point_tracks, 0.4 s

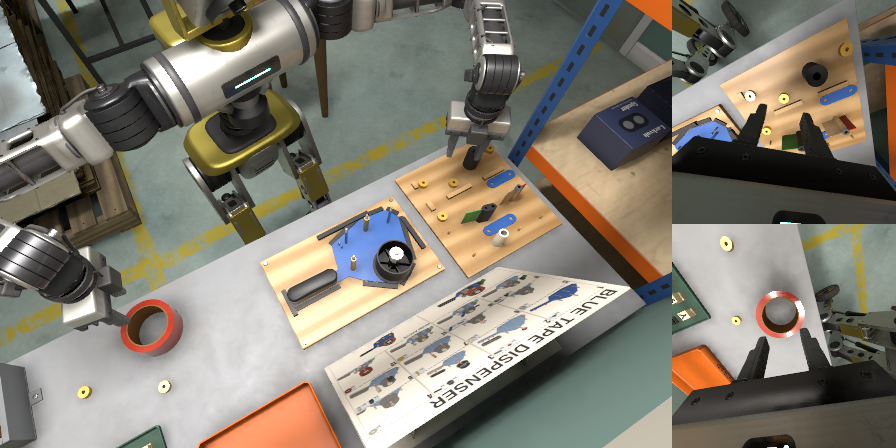R -371 140 679, 3 46 89, -36 -82 44, 44. L 274 -154 848, 2 46 89, 99 13 -9, 47. Base. Camera 1659, -3 -46 -89
0: (75.0, 281.8, 0.573)
1: (120.4, 322.3, 0.665)
2: (116.0, 288.0, 0.693)
10: (479.9, 111.0, 0.742)
11: (479.1, 152.8, 0.845)
12: (447.1, 149.3, 0.851)
base: (0.000, 0.000, 0.000)

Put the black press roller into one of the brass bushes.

0: (75.1, 281.7, 0.573)
1: (120.4, 322.3, 0.665)
2: (116.0, 288.0, 0.693)
10: (496.5, 100.9, 0.779)
11: (494.4, 141.8, 0.882)
12: (463.6, 138.6, 0.889)
